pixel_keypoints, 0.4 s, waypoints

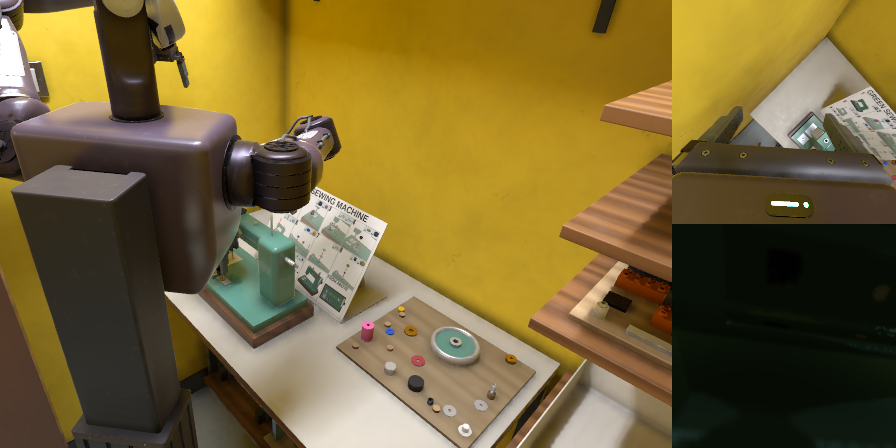R -322 120 1229, -5 87 48, 84 30 -45, 22. L -472 -394 1218, 0 63 78, 99 9 -7, 110. Base. Camera 822, 6 -87 -48

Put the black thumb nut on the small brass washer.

R380508501381562497387566505 L315223500 B500500500
